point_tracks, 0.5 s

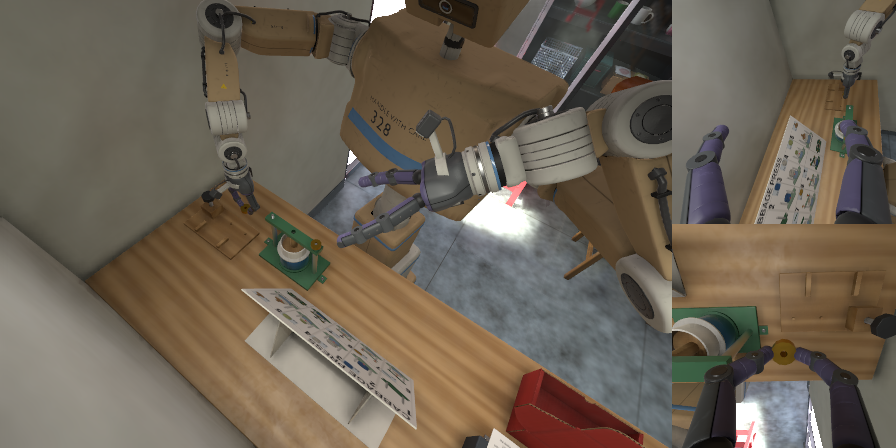R -263 -49 924, -8 58 81, -77 -55 32, 21, tips 0 -19 145, 0 19 146. L 32 -24 446, -86 25 45, 23 -59 77, 126, tips 0 75 146, 0 -74 147. Base. Camera 902, 9 -59 -81
0: (237.7, 177.6, 0.827)
1: (249.6, 209.9, 0.918)
2: (240.0, 202.3, 0.931)
3: (0.000, -0.019, 0.145)
4: (0.000, 0.019, 0.146)
10: (444.1, 179.6, 0.393)
11: (365.9, 180.6, 0.503)
12: (347.0, 238.1, 0.390)
13: (0.000, 0.075, 0.146)
14: (0.000, -0.074, 0.147)
base: (0.000, 0.000, 0.000)

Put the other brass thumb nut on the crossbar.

0: (259.4, 168.4, 0.784)
1: (269.0, 199.5, 0.883)
2: (259.2, 200.2, 0.878)
3: (0.000, 0.001, 0.136)
4: (0.000, -0.010, 0.132)
10: (444.3, 180.0, 0.393)
11: (366.0, 180.9, 0.503)
12: (347.2, 238.5, 0.390)
